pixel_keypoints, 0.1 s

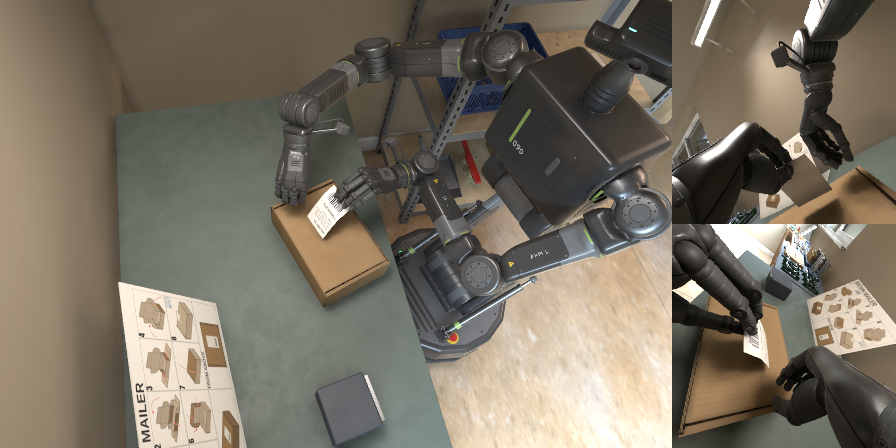R -91 -75 1189, -9 43 90, -7 90 -44, 14, tips 15 32 124, 21 62 125, 4 61 125, -13 62 122, -28 64 109. L 12 -66 1143, -81 55 20, 37 21 91, 0, tips 16 -42 123, 21 -52 125, 4 -53 125, -13 -48 122, -28 -51 110. Base. Camera 1960, 9 -46 -88

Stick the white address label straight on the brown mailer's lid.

R464414500464443502462464499t500500500i500500500m500500500l500500500 L539419486t502485494i499512495m501505498r500499500l500500500 B500500500
